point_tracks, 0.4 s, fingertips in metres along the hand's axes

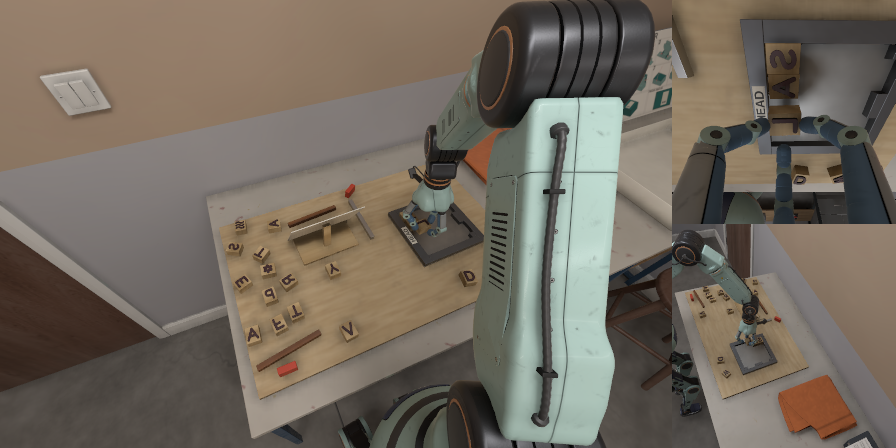R 237 6 805, 6 68 73, 99 4 -11, 34, tips 0 -26 146, 25 14 146, -17 10 144. Base. Camera 711, 0 -62 -79
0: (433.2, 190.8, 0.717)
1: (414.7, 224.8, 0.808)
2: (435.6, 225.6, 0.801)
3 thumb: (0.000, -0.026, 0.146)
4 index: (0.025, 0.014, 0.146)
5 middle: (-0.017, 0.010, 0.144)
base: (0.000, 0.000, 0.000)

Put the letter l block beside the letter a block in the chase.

0: (432.3, 193.6, 0.723)
1: (416.3, 226.4, 0.815)
2: (431.3, 227.3, 0.810)
3 thumb: (0.000, -0.021, 0.145)
4 index: (0.020, 0.007, 0.144)
